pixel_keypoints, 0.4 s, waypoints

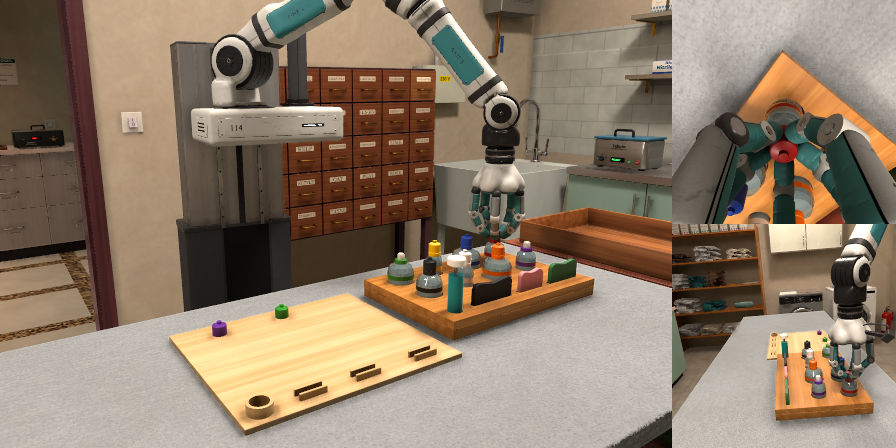R 344 16 1173, 1 97 24, 28 22 -93, 18, tips 0 -16 146, 15 -5 146, 10 14 146, -11 15 146, -17 -6 146. Base. Camera 382, -1 -97 -23

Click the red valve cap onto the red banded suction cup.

R660422499655504492660507504t500509496i489503494m493490494r507490494l512505494 B500500500
